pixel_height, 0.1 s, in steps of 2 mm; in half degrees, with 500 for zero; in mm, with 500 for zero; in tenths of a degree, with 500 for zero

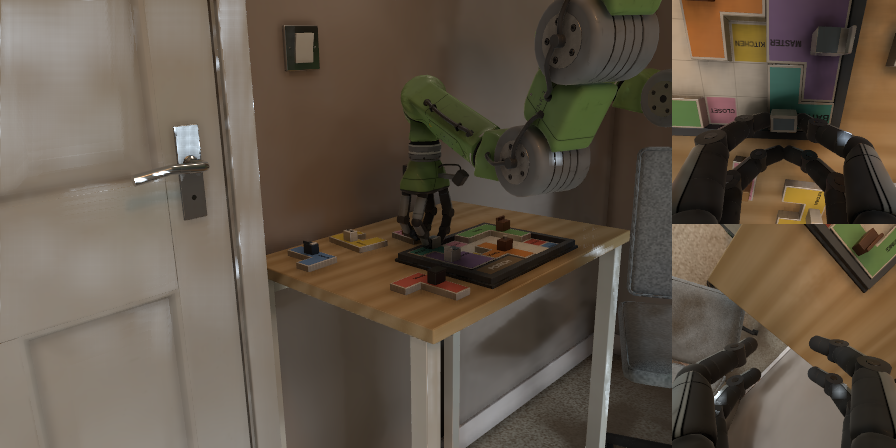R 461 222 1286, 0 100 0, -100 0 9, 52, tips 19 -34 147, 18 34 146, -18 34 147, -18 -34 147. L 154 326 1081, 0 100 0, -73 0 -68, 21, tips 18 18 146, 18 -19 147, -18 -6 142, -18 6 142. Base. Camera 1162, -1 26 97, 100 5 0

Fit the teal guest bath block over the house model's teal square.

R551157470500500500501t500500500i500501500m500500500r500500500 L424236417500500500501t500501499i500500500m500500499r500500499 B500500500
